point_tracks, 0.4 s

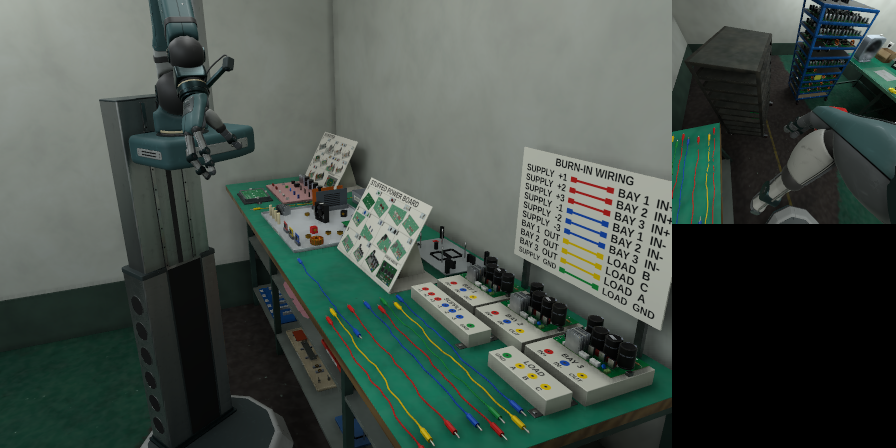R -232 -138 1034, 53 77 34, -33 56 -76, 96, tips 15 -12 123, 21 106 124, 4 106 125. Base. Camera 1527, -3 -94 -33
0: (185.9, 106.6, 0.993)
1: (236.3, 143.7, 1.078)
2: (208.2, 169.7, 0.990)
3: (0.015, -0.012, 0.123)
4: (0.021, 0.106, 0.124)
5: (0.004, 0.106, 0.125)
base: (0.000, 0.000, 0.000)

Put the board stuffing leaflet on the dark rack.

0: (223.0, 111.2, 1.032)
1: (258.9, 149.1, 1.127)
2: (248.7, 169.1, 1.049)
3: (0.015, 0.004, 0.124)
4: (0.021, 0.090, 0.125)
5: (0.004, 0.091, 0.125)
